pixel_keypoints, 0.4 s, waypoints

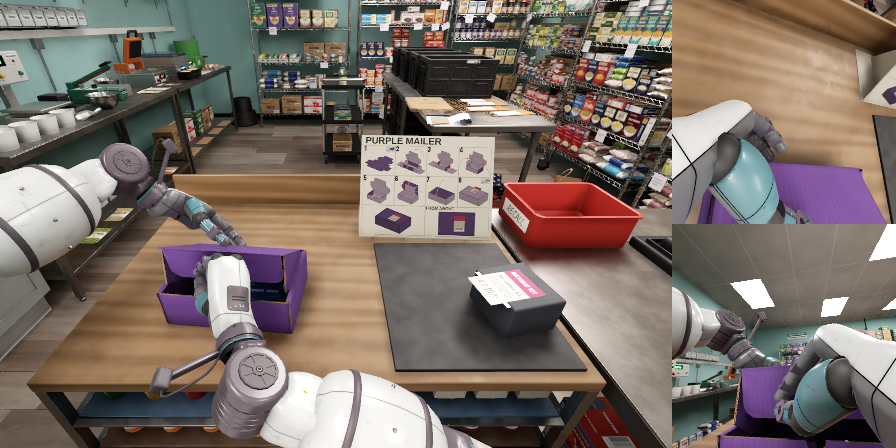R -242 97 597, -63 1 77, 20 -96 18, 0, tips 20 50 152, 26 67 155, 9 53 83. L -234 43 726, 75 65 -12, -2 -16 -99, 82, tips 25 -6 153, 30 -110 155, 6 -108 154. Base. Head 0 31. Camera 513, 0 -85 -52

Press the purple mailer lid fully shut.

R391595499364591498367574498t501501500i500499500m500502501 L356478485386536503401534496t490497500i500501500m500503500 B500500500
